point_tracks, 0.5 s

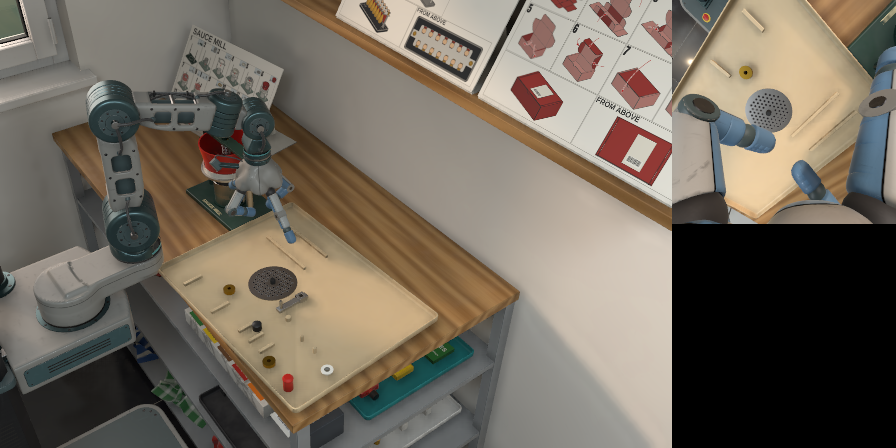R -173 -19 1746, -1 77 63, 80 -37 47, 30, tips 0 -25 128, 124 0 138, 0 24 127, -124 0 138. Base. Camera 1263, 1 -78 -63
0: (257.6, 172.4, 1.670)
1: (251.1, 218.7, 1.734)
2: (269.4, 210.7, 1.758)
3: (0.000, -0.025, 0.128)
4: (0.124, 0.000, 0.138)
5: (0.000, 0.024, 0.127)
6: (-0.124, 0.000, 0.138)
base: (0.000, 0.000, 0.000)

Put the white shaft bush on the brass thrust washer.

0: (279.4, 215.4, 1.608)
1: (271.1, 260.6, 1.675)
2: (291.5, 254.2, 1.692)
3: (0.000, -0.025, 0.127)
5: (0.000, 0.025, 0.127)
6: (-0.123, 0.000, 0.138)
